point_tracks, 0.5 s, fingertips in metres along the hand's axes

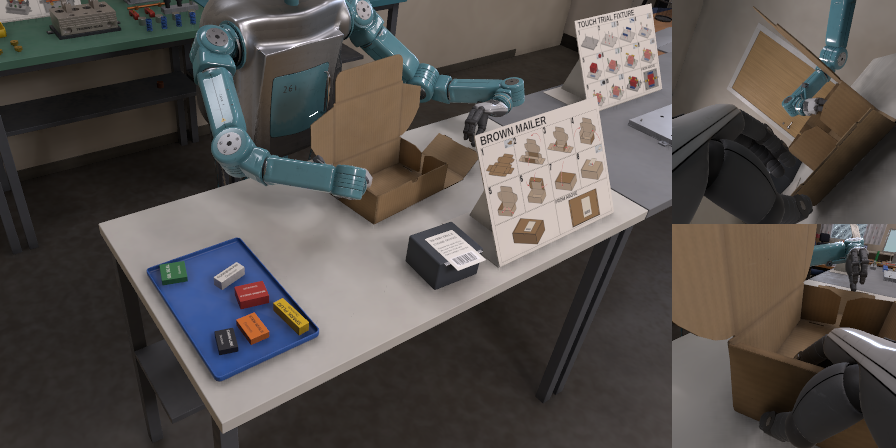R 20 -79 1571, -39 35 85, 74 -43 52, 17, tips 15 31 124, 21 63 125, 4 62 125. L 378 -237 1745, -38 92 -6, 51 26 82, 31, tips 15 -24 124, 21 -70 125, 4 -70 126. Base. Camera 905, 6 -80 -60
0: (363.6, 171.4, 1.469)
1: (337.5, 194.6, 1.561)
2: (348.2, 188.7, 1.580)
3 thumb: (0.015, 0.031, 0.124)
4 index: (0.021, 0.063, 0.125)
5 middle: (0.004, 0.062, 0.125)
10: (486.3, 98.7, 1.752)
11: (473.8, 141.4, 1.766)
12: (467.6, 134.6, 1.724)
13 thumb: (0.015, -0.024, 0.124)
14 index: (0.021, -0.070, 0.125)
15 middle: (0.004, -0.070, 0.126)
base: (0.000, 0.000, 0.000)

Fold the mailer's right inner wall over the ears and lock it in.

0: (363.7, 176.0, 1.475)
1: (336.9, 196.5, 1.569)
2: (346.7, 191.2, 1.586)
3 thumb: (0.016, 0.035, 0.124)
4 index: (0.021, 0.062, 0.126)
5 middle: (0.004, 0.063, 0.125)
10: (478.8, 113.2, 1.744)
11: (464.7, 154.9, 1.752)
12: (460.0, 150.2, 1.723)
13 thumb: (0.016, -0.030, 0.124)
14 index: (0.021, -0.063, 0.125)
15 middle: (0.004, -0.060, 0.125)
